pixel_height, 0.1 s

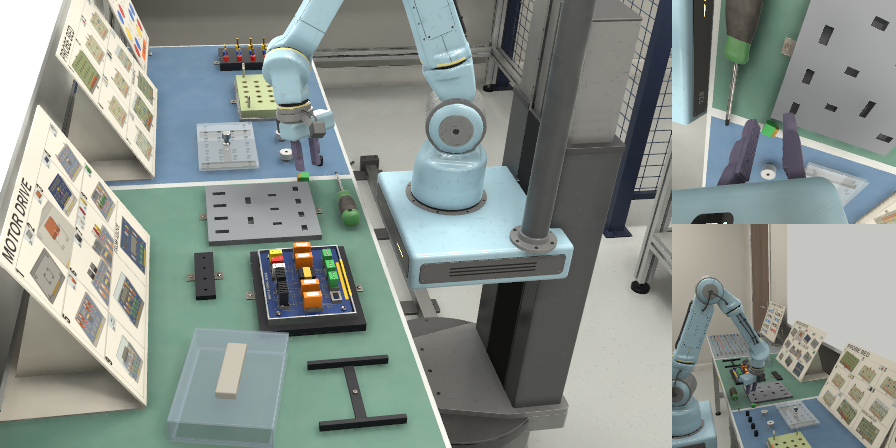R -37 787 1424, 15 97 -18, -76 0 -66, 28. Base. Camera 852, 2 54 84, 100 -4 0

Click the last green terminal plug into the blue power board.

R298156064498538499500 B500500500
